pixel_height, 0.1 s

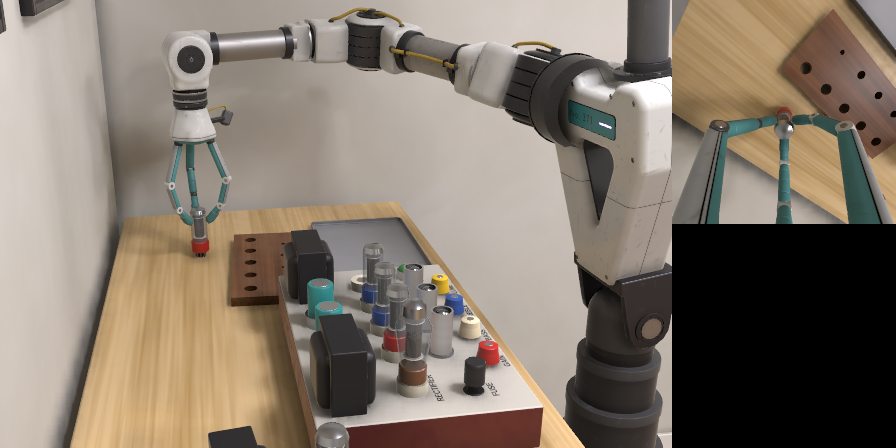R -257 490 1395, 0 100 1, 32 1 -95, 27, tips 0 -20 200, 17 10 200, -17 10 200. Base. Camera 570, 0 34 94, 100 1 0

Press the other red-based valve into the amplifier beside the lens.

R197215080500500500484t500508497i489493496m511493496 B500500500
